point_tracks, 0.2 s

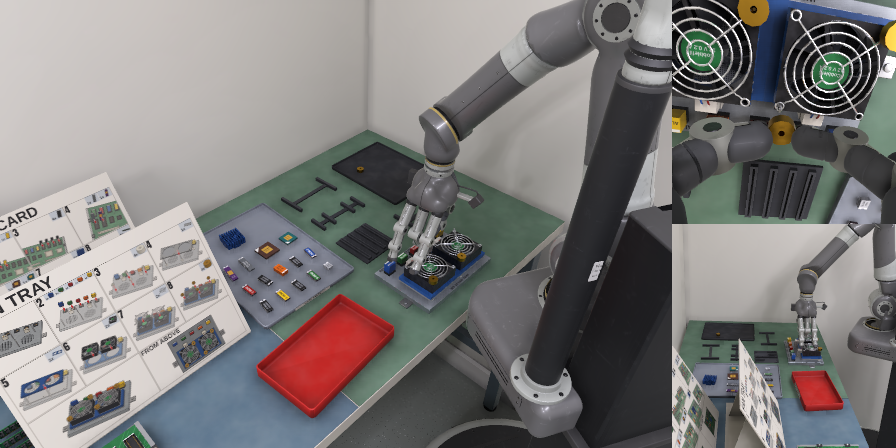R 205 30 1201, -1 80 60, -63 46 -62, 12, tips 0 -20 158, 30 101 174, 0 15 160, -30 94 177. Base. Camera 885, -3 -78 -63
0: (434.2, 191.7, 1.128)
1: (431.2, 233.3, 1.211)
2: (423.6, 240.2, 1.191)
3: (0.000, -0.020, 0.158)
4: (0.030, 0.101, 0.174)
5: (0.000, 0.015, 0.160)
6: (-0.030, 0.094, 0.177)
base: (0.000, 0.000, 0.000)

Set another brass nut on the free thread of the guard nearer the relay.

0: (434.2, 195.0, 1.134)
1: (429.8, 237.6, 1.213)
2: (425.0, 241.9, 1.200)
3: (0.000, -0.014, 0.156)
4: (0.030, 0.108, 0.170)
5: (0.000, 0.007, 0.156)
